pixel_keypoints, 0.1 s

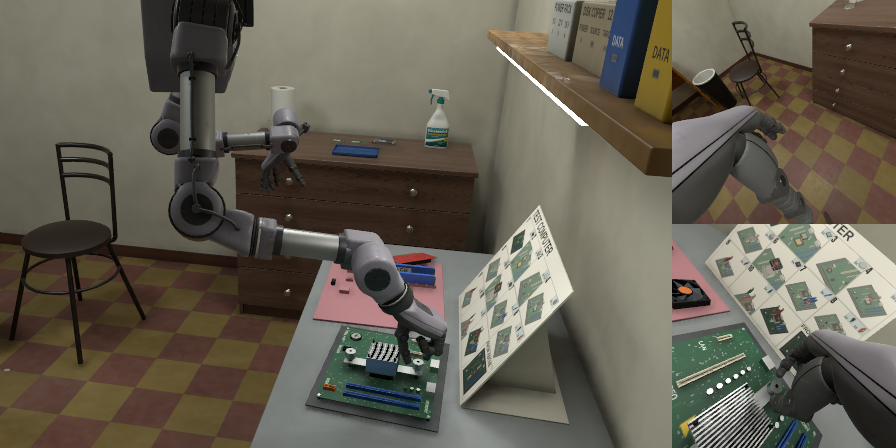R 156 251 1115, -5 93 37, 98 -2 18, 13, tips 15 26 124, 22 66 126, 5 43 74, -11 40 66, -27 38 59. L -146 -122 1800, 34 84 42, 77 0 -63, 96, tips 15 12 123, 26 -105 124, 5 -106 125, -16 -106 122, -40 -102 103. Base. Camera 713, 4 -92 -38

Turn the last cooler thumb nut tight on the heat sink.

R588613499574701493589691507t500500500i500500500m500500500r500500500l500500499 L437387500466438500438440500 B500500500
